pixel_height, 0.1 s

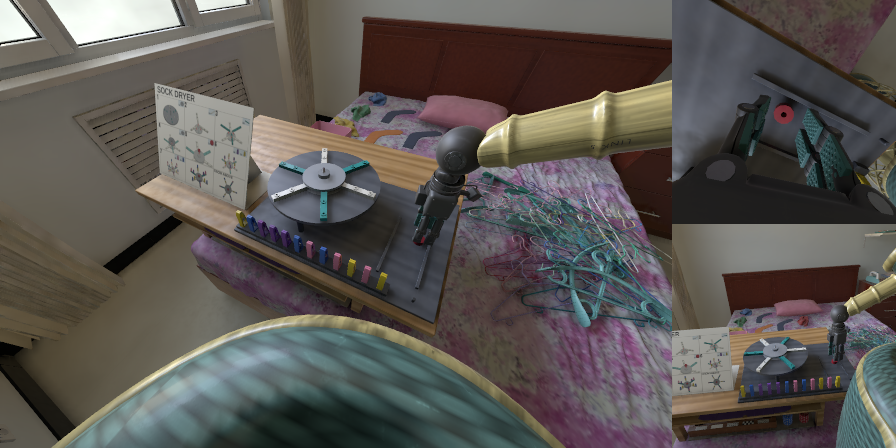R 233 458 372, 0 100 0, -29 0 -96, 46. Camera 523, 0 76 65, 100 0 0

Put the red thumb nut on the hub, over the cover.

R420234043500500500500
